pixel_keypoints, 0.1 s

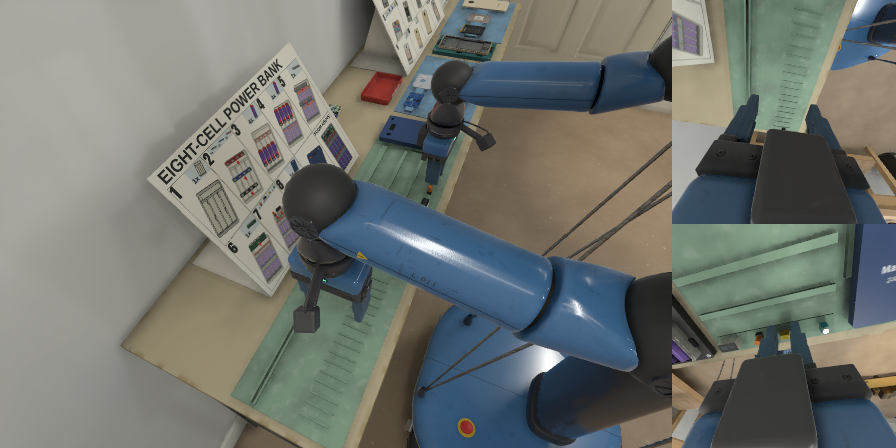R 221 -112 826, 7 61 79, 46 -72 52, 21. L 0 113 542, 7 61 79, 90 30 -31, 69. Base. Camera 626, -7 -61 -79

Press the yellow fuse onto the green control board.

R605360500596428506598419493 B500500500
